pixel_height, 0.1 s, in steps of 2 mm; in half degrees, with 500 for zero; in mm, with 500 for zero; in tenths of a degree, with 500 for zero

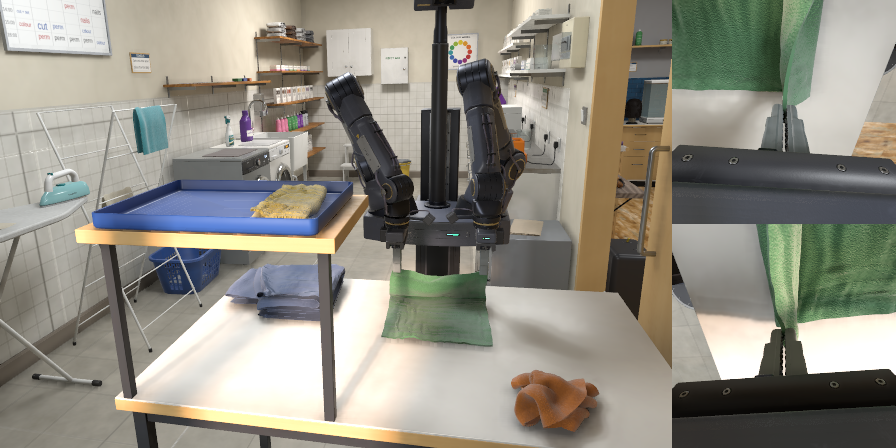R 153 512 1392, 1 100 5, -22 5 -97, 3. L 373 500 1324, 1 100 5, 23 -5 97, 3. Base. Camera 1415, -1 27 96, 100 3 0

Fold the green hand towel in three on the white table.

R395272448508500498501 L483275452508500497502 B500500500
